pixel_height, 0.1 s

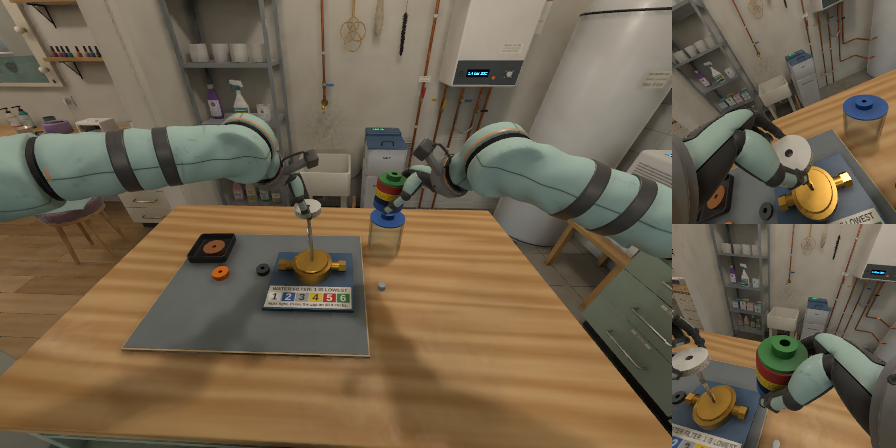R 101 250 419, -63 76 12, 20 0 98, 48, tips 13 8 105, 18 69 105, 3 69 106. L -60 276 443, 38 92 6, 14 1 -99, 33, tips 12 -7 105, 12 -68 105, 5 -37 53. Base. Head 1 28. Camera 487, 0 59 81, 100 0 0

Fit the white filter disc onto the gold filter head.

R388199238500500500485t502523497i499486498m500492498 L307210197500500500485t501480498i502519496m500500500 B500500500
